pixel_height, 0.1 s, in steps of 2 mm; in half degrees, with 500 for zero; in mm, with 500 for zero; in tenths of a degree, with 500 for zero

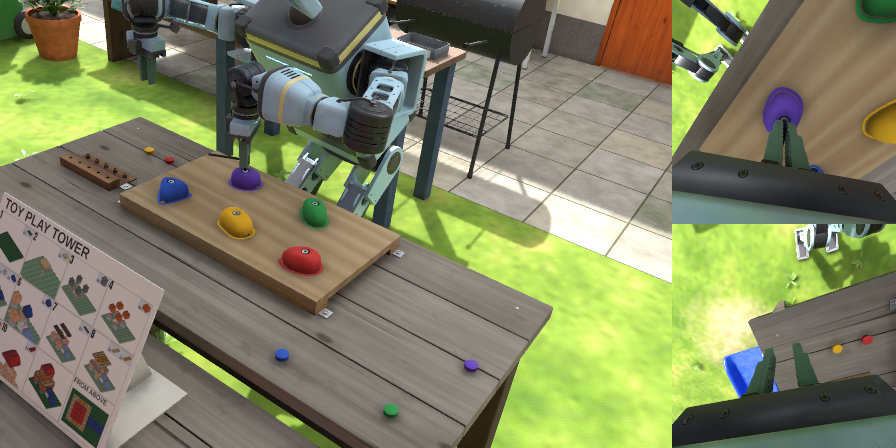R -454 729 1797, 0 100 0, 75 0 -66, 25. L -147 782 1458, 0 100 0, -15 0 -99, 5. Base. Camera 1684, 5 54 84, 100 -9 0

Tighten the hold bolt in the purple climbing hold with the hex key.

L244160451500508500495
